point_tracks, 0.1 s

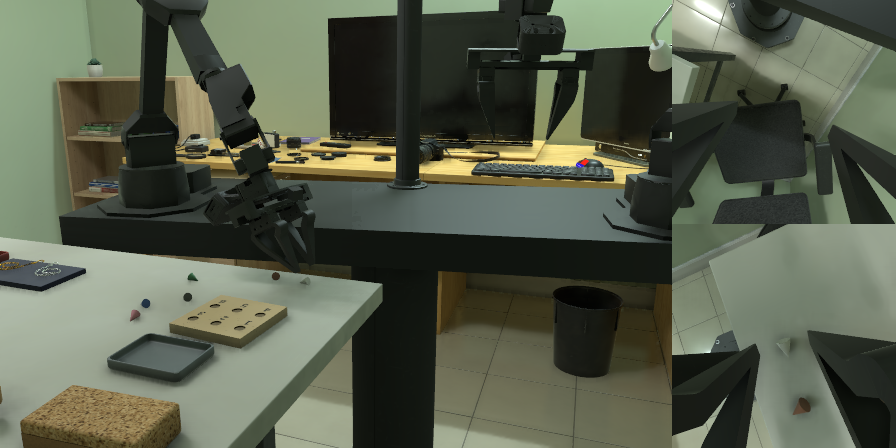R -51 53 863, 42 91 -1, -50 22 -84, 36. L 242 -123 802, 0 95 31, 99 5 -16, 66. Camera 300, -2 -97 -25
0: (263.3, 183.2, 0.865)
1: (309.7, 255.4, 0.887)
2: (287.8, 266.2, 0.840)
10: (529.4, 32.7, 0.765)
11: (554.8, 129.8, 0.795)
12: (486.7, 128.0, 0.809)

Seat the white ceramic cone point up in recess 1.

0: (264.8, 183.3, 0.866)
1: (310.8, 255.8, 0.886)
2: (288.1, 266.3, 0.840)
10: (529.5, 32.7, 0.765)
11: (554.8, 129.8, 0.795)
12: (486.7, 128.0, 0.809)
